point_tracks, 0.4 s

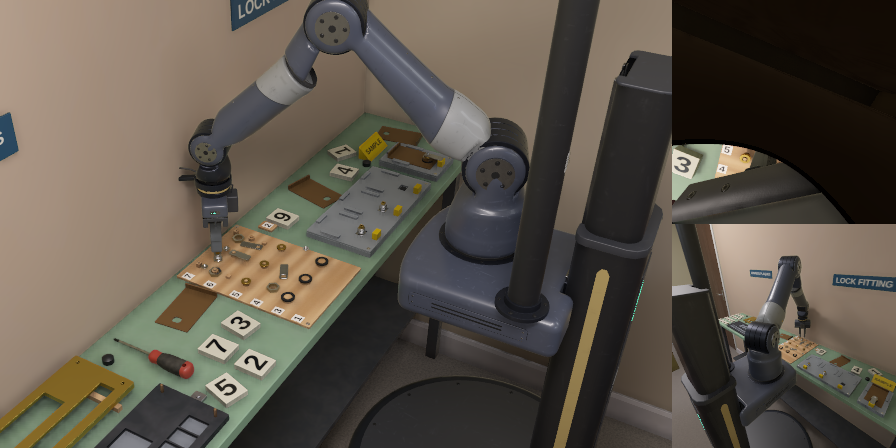R -236 34 1643, -4 82 58, -16 -57 80, 20. Base. Camera 1008, 2 -82 -57
0: (212.6, 189.3, 1.574)
1: (215.6, 246.5, 1.627)
2: (214.8, 234.6, 1.659)
base: (0.000, 0.000, 0.000)

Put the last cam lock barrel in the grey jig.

0: (213.5, 195.3, 1.582)
1: (216.4, 252.1, 1.635)
2: (215.6, 240.1, 1.667)
